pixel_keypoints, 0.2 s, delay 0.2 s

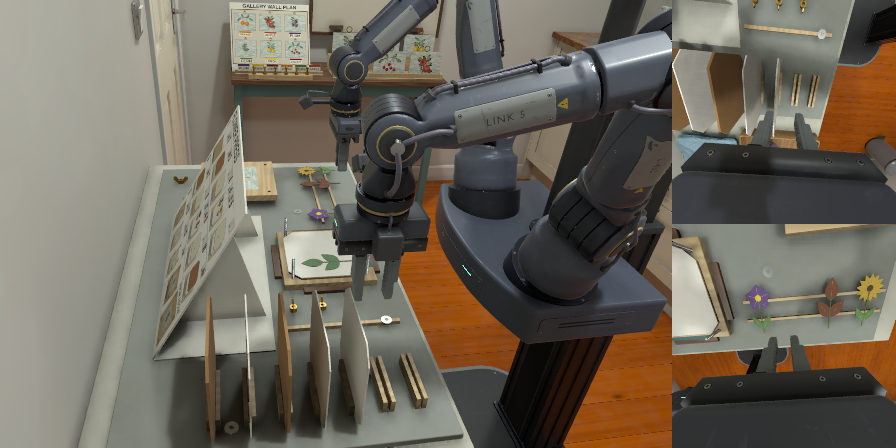R 12 -139 1220, -6 85 53, -18 -53 83, 18. L 49 86 707, -7 85 53, 98 -4 18, 30. Base. Camera 656, 7 -84 -53

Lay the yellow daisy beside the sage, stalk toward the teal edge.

R504323589502397586499387584 L545480500555593501515597500 B500500500
